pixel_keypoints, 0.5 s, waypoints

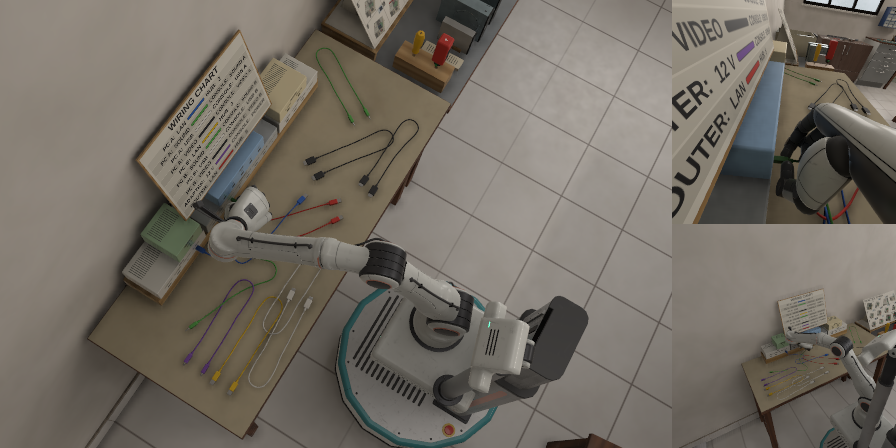R -292 -60 2041, -36 -1 93, 71 -65 27, 0, tips 19 56 151, 26 78 156, 9 64 89, -14 61 80, -32 60 73. Base. Camera 1973, 6 -33 -94

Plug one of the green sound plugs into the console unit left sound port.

R407465500395469500401463500t510525487i506472481m500500500r500500500l501500500 B500500500
